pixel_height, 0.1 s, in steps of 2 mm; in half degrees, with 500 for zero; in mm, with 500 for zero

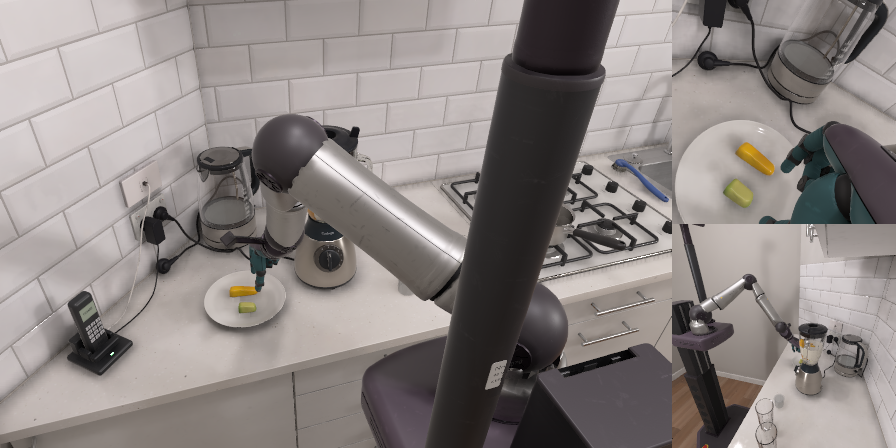R -175 776 864, -18 98 -6, -29 1 96, 30, tips 15 16 124, 15 78 125, 6 43 74, -10 40 66, -21 39 60. Camera 1805, 1 59 81, 100 -1 0

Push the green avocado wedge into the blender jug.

R253287490500501503499t500500500i500500500m500500500l500500500
